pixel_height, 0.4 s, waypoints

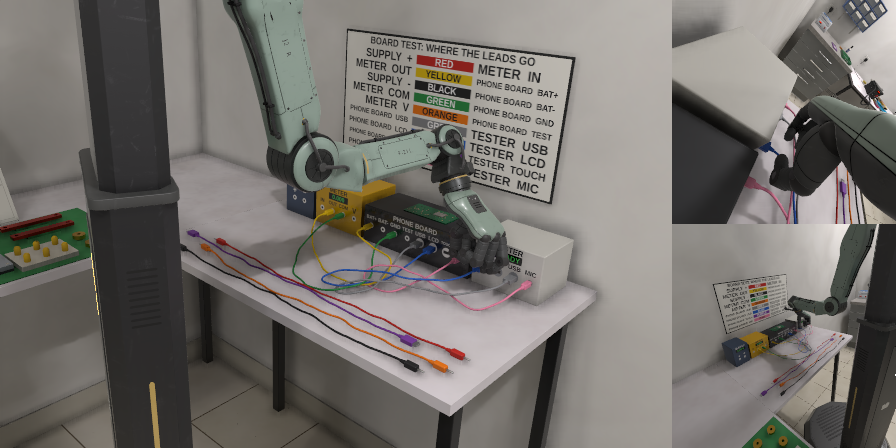R 297 588 1222, -11 99 0, 68 7 -73, 14, tips 22 33 129, 23 81 131, 8 52 86, -13 50 77. Base. Camera 643, 1 38 93, 100 -3 0

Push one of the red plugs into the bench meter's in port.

R465265087503534494504t500498499i499502500m500500503r500499503 B500500500
